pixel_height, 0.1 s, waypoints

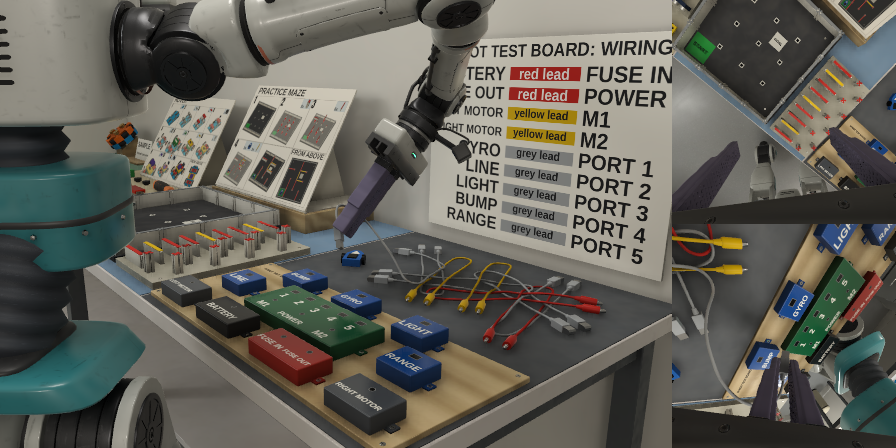R 14 244 937, -59 78 -21, -39 -51 -77, 13. L -353 33 1165, 0 100 0, 100 0 -4, 128. Base. Camera 364, 0 25 97, 100 0 0

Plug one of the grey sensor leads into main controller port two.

R335229120519459513487 L143084330 B500500500
